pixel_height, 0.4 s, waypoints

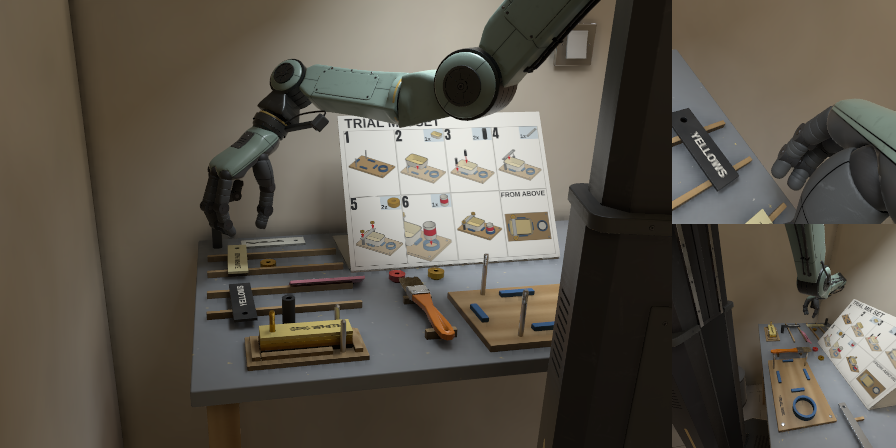R -157 365 1036, 2 100 -5, -82 -1 -58, 45, tips 19 24 149, 31 88 150, 8 88 150, -13 49 80. Base. Camera 472, 0 33 94, 100 -1 0

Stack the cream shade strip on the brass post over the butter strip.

R234205105503551499500t500499500m500500500r500500500 B500500500
